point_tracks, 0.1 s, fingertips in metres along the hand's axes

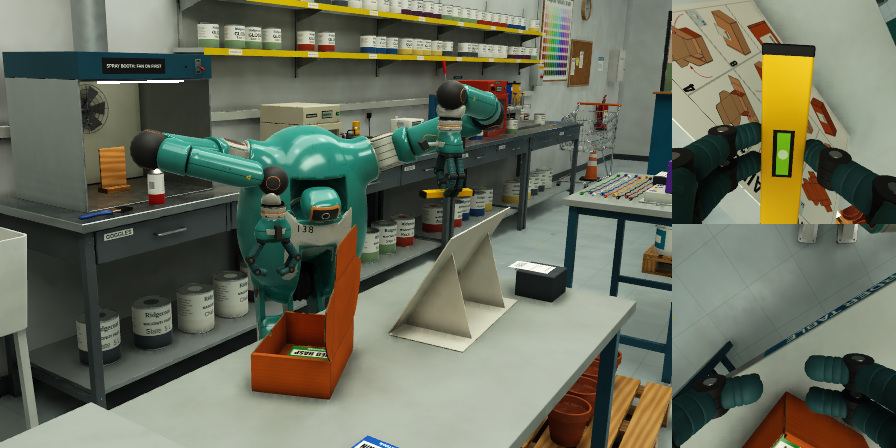R -155 126 1661, -3 98 22, 91 -7 41, 26, tips 0 -22 130, 12 21 131, -12 21 131. L 279 -87 1708, -1 97 23, -31 -22 92, 25, tips 0 21 145, 12 -21 146, -12 -21 146. Base. Camera 1438, 1 -97 -23
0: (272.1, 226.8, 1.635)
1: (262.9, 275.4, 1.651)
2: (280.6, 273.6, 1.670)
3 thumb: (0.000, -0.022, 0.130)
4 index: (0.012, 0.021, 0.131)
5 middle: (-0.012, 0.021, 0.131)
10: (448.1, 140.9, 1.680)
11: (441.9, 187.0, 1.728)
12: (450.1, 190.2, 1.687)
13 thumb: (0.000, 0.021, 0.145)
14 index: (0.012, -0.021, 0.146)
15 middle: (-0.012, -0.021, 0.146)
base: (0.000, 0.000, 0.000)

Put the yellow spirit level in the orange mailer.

0: (272.3, 226.9, 1.634)
1: (263.0, 275.5, 1.651)
2: (280.7, 273.7, 1.670)
3 thumb: (0.000, -0.022, 0.129)
10: (448.2, 140.9, 1.679)
11: (443.3, 187.6, 1.721)
12: (448.9, 189.7, 1.693)
13 thumb: (0.000, 0.007, 0.140)
14 index: (0.012, -0.011, 0.143)
15 middle: (-0.012, -0.011, 0.143)
base: (0.000, -0.020, 0.027)
